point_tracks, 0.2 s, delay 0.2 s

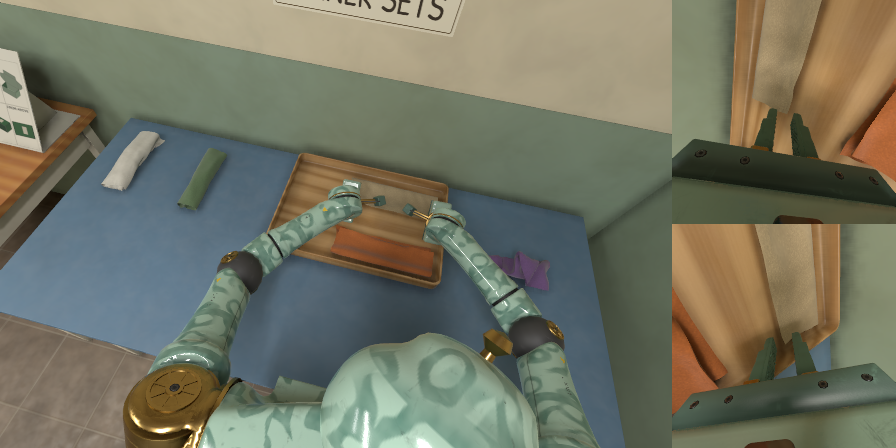R 279 -13 995, 11 -10 99, 21 -97 -12, 24. L 46 -74 1013, 12 -12 99, -20 97 14, 21. Base. Camera 874, 5 -53 -85
0: (437.2, 222.3, 0.876)
1: (427.8, 225.6, 0.998)
2: (431.3, 211.2, 0.993)
10: (347.0, 200.3, 0.894)
11: (348.9, 205.0, 1.015)
12: (351.7, 191.6, 1.010)
base: (0.000, 0.000, 0.000)

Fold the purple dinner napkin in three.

0: (441.8, 220.6, 0.834)
1: (430.5, 227.8, 0.955)
2: (434.0, 212.8, 0.953)
10: (347.0, 198.1, 0.852)
11: (347.7, 208.1, 0.973)
12: (351.3, 191.6, 0.970)
